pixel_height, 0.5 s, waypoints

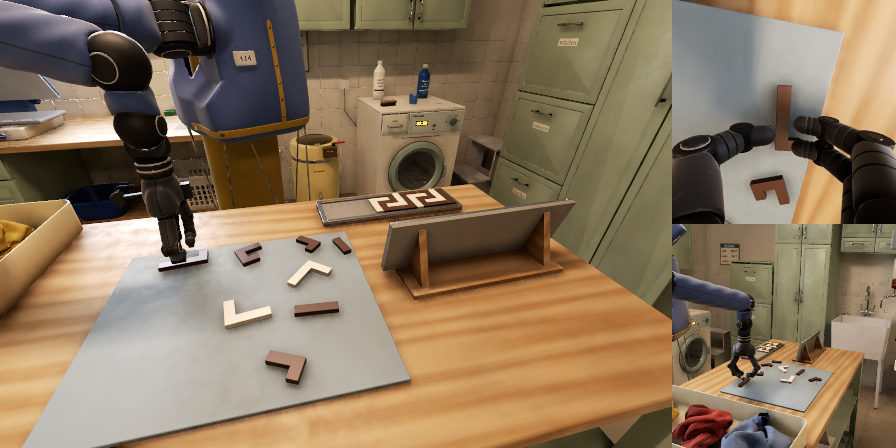R -334 388 537, 1 100 0, -31 1 95, 20, tips 0 -22 159, 15 20 160, -15 20 160. Camera 430, -1 52 86, 100 1 0

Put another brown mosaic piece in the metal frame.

R185260017499500500501t500500500i500500500m500500500
